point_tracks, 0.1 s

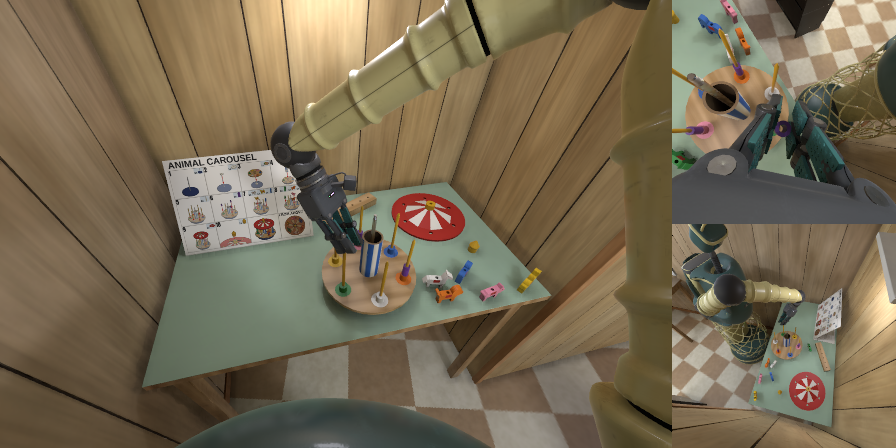R 25 40 591, 46 82 35, -55 57 -61, 17. Base. Head 3 43. Camera 674, 0 -73 -68
0: (320.4, 194.8, 0.548)
1: (350.6, 236.3, 0.602)
2: (341.8, 246.5, 0.579)
base: (0.000, 0.000, 0.000)
head: (0.047, 0.749)

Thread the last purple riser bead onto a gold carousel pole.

0: (320.8, 199.9, 0.558)
1: (348.4, 242.6, 0.606)
2: (343.7, 248.2, 0.594)
head: (0.048, 0.750)
